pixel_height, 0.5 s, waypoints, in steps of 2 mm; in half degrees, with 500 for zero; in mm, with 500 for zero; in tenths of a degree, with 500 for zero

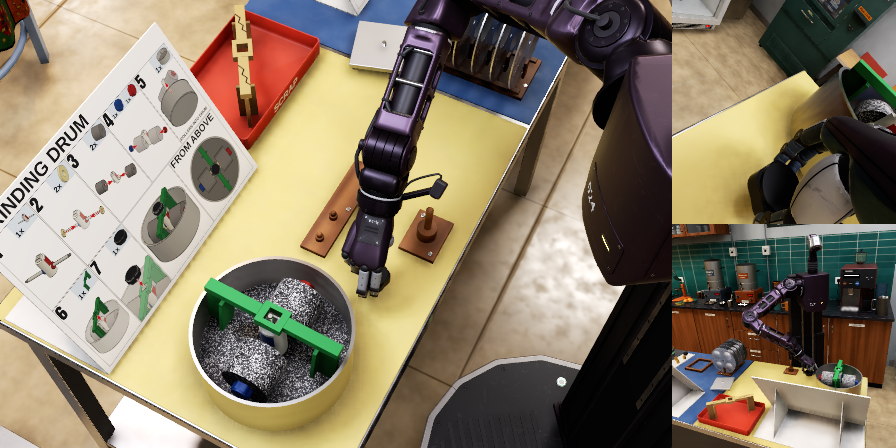R 49 1177 661, 0 100 0, -30 0 -95, 41, tips 12 12 105, 20 65 105, 5 66 106, -8 35 48, -18 35 43. Base. Camera 2060, -1 84 54, 100 1 0

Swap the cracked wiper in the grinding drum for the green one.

R375239494500500500485t502527493i499487498m500485495r500501499l500500500 B500500500
